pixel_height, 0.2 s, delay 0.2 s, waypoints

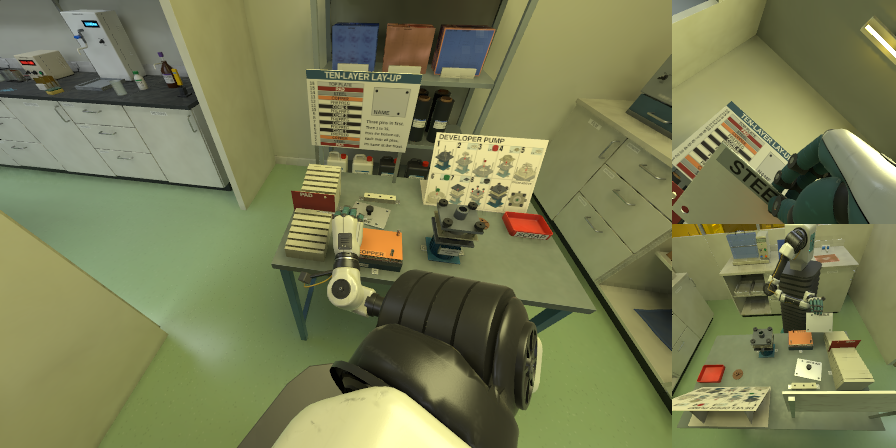R 23 473 487, 14 34 93, -9 -93 36, 0, tips 16 42 124, 22 54 126, 3 52 124, -12 50 121, -28 51 109. Base. Head -52 46. Camera 706, 0 72 70, 100 0 0

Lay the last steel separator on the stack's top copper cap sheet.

R366225201533498495501t504536479i497479490m501492496r501497498l500500500 B500500500
